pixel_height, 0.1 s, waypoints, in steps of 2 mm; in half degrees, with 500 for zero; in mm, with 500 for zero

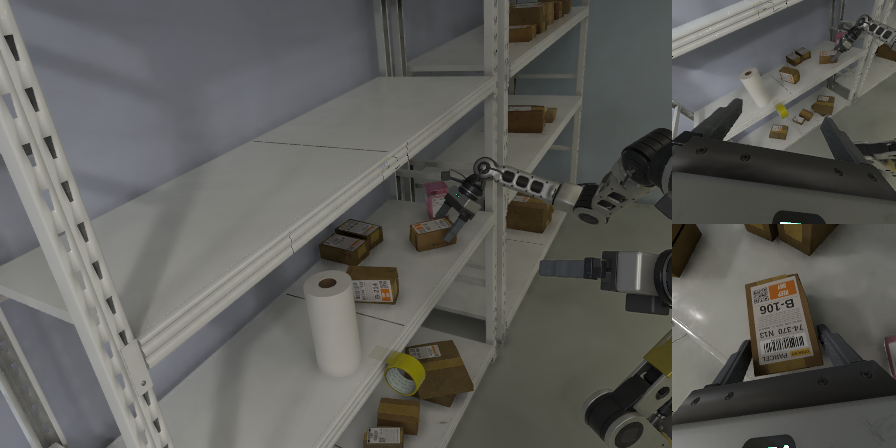R 208 724 1353, -64 75 -13, -19 0 98, 89. L 280 422 619, -50 38 78, 84 43 32, 110. Camera 1360, -6 44 90, 99 13 0

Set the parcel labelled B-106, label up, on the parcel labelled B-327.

R440230316501500501500
